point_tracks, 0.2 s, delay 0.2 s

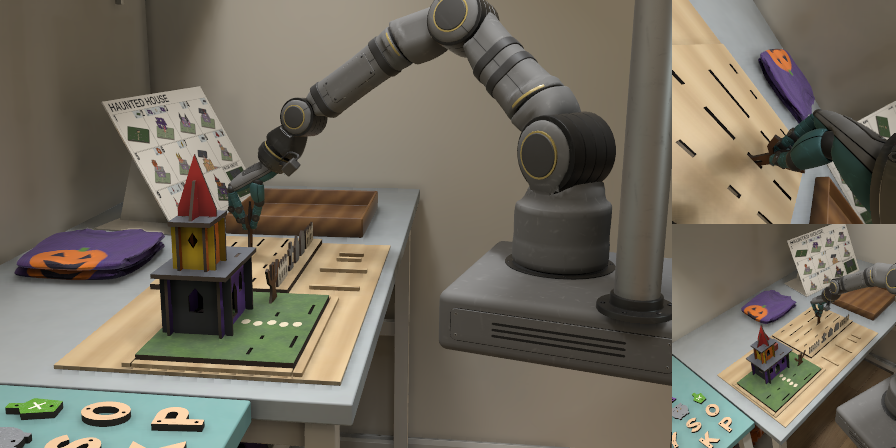R -154 -2 1476, 3 93 36, -99 -2 15, 1, tips 12 31 106, 18 44 106, 3 45 105. Base. Camera 415, -1 -97 -23
0: (242.7, 156.4, 1.433)
1: (253.4, 221.7, 1.475)
2: (241.9, 221.5, 1.478)
3: (0.012, 0.031, 0.106)
4: (0.018, 0.044, 0.106)
5: (0.003, 0.045, 0.105)
base: (0.000, 0.000, 0.000)

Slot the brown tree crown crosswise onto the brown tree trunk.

0: (242.2, 147.6, 1.429)
1: (252.7, 213.3, 1.472)
2: (241.7, 213.1, 1.475)
3: (0.013, 0.039, 0.103)
4: (0.017, 0.043, 0.104)
5: (0.004, 0.045, 0.104)
